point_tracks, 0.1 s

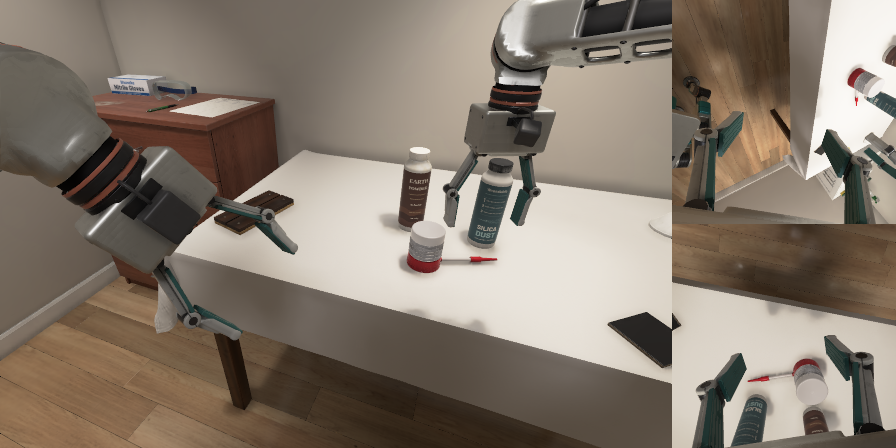R 249 -12 571, 0 86 51, -100 2 -3, 104. L -93 71 402, 52 58 63, 51 -80 32, 104. Camera 510, 0 -85 -52
0: (500.8, 146.3, 0.510)
1: (519.4, 215.2, 0.573)
2: (446.8, 216.6, 0.569)
10: (174.2, 224.5, 0.327)
11: (285.8, 240.6, 0.422)
12: (224.7, 330.3, 0.382)

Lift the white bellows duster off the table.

0: (471.9, 146.0, 0.575)
1: (492.5, 209.3, 0.633)
2: (425.1, 206.6, 0.643)
10: (177.8, 242.0, 0.344)
11: (287.3, 237.3, 0.437)
12: (248.0, 332.9, 0.398)
